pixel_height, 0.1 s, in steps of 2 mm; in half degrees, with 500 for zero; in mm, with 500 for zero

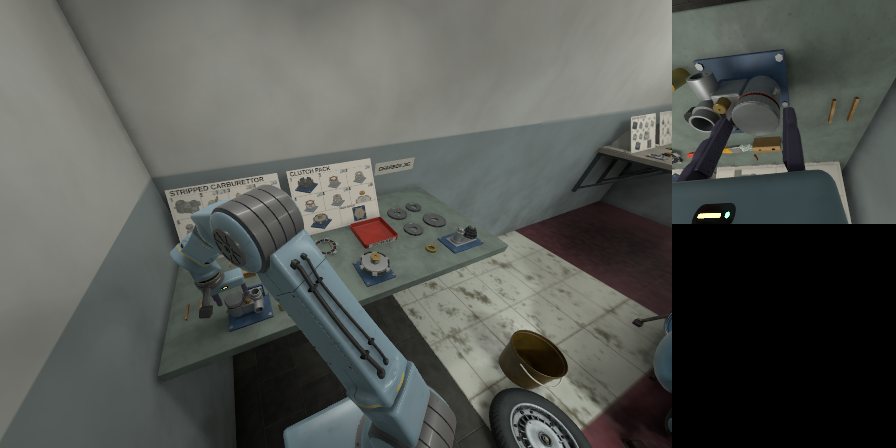R -333 568 388, 0 100 0, -88 0 -48, 62. Camera 1467, 0 60 80, 100 0 0

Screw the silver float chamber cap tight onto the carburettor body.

R222303450500444500500
